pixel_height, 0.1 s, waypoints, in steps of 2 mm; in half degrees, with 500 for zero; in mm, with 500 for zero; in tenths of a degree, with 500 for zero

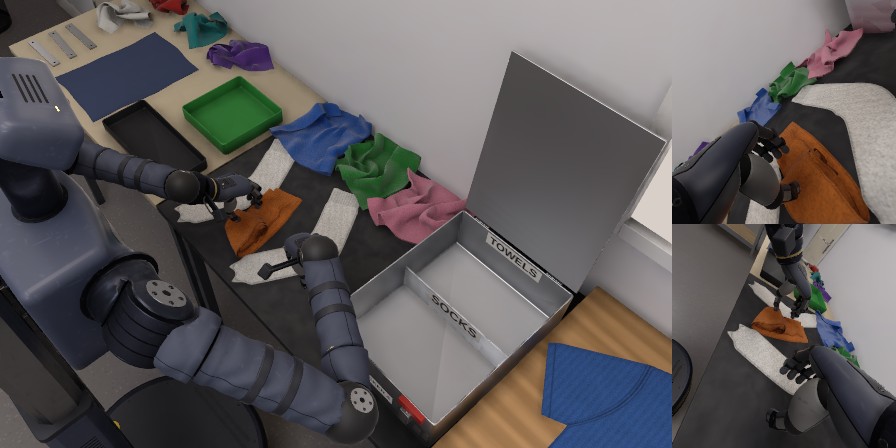R -95 1158 765, 0 100 0, -37 0 93, 53, tips 15 13 124, 21 81 125, 4 81 125, -12 81 122, -27 82 109. L -233 1192 964, 11 99 10, -74 15 -66, 42, tips 15 -18 124, 21 -75 126, 4 -75 125, -12 -76 122, -28 -78 109. Base. Camera 2062, -1 79 61, 100 1 0

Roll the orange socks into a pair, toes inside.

R298270452500500500499t500500500i500500500m500499500r500500499l500499500 L247209434501500499501t500500500i500500500m500501500r500500500l500500500 B500500500
